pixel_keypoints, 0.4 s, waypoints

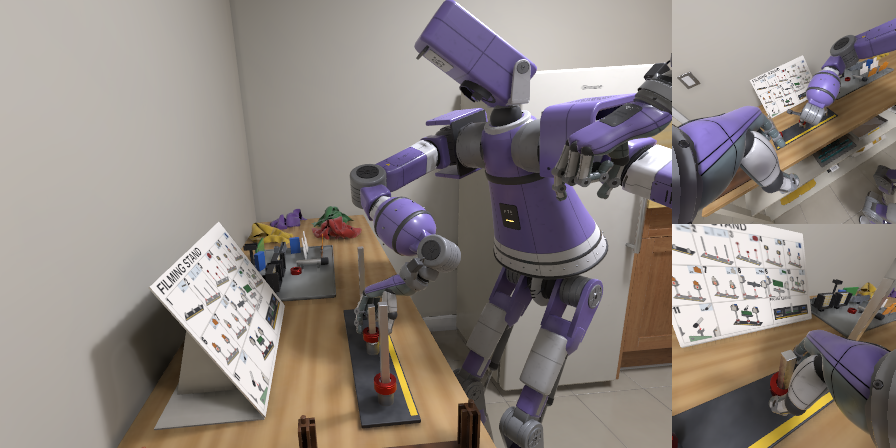R 76 232 784, -25 97 -8, -73 -13 67, 27, tips 15 18 124, 16 76 125, 6 44 72, -10 41 64. L 388 -51 574, 7 87 49, 100 -5 -7, 29, tips 15 -16 124, 15 -78 125, 7 -43 74, -10 -40 66. Base. Camera 1283, -6 -97 -25

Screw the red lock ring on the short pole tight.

R531575521544658522525659485t500501500i499498500m500500501r500500502 L765335500760449500728451500t499501500i500500500m500500500r500500499 B500500500
